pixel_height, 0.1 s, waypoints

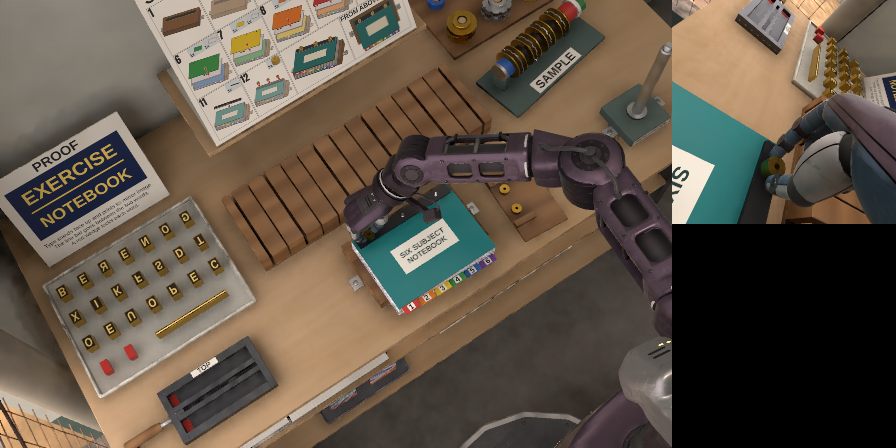R -61 1327 525, 1 100 1, -92 1 -38, 4, tips 9 28 104, 17 51 105, 5 38 59, -9 35 52, -18 34 47. Base. Camera 1413, -8 92 38, 100 9 0

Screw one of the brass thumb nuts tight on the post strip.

R367232086500500500496t508506497i497494497m500500499r500500500l500500500 B500500500
